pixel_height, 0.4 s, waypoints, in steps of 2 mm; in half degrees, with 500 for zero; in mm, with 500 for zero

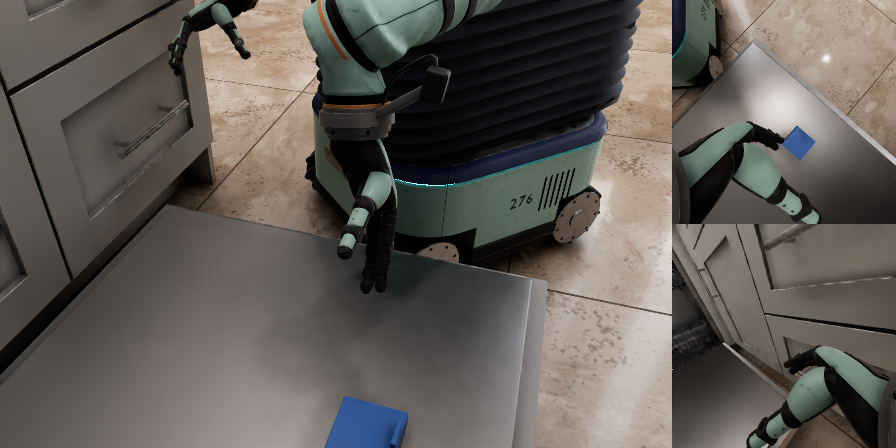R -182 334 850, 18 57 -80, -98 13 -13, 81, tips 13 -10 103, 18 89 104, 3 90 105. L 22 353 413, -20 56 -81, -30 -82 -49, 81, tips 13 10 103, 18 -90 104, 3 -90 105. Camera 723, 0 60 80, 100 0 0

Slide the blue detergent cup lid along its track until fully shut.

R210058194 L362255188t500500500i500500500m500500500
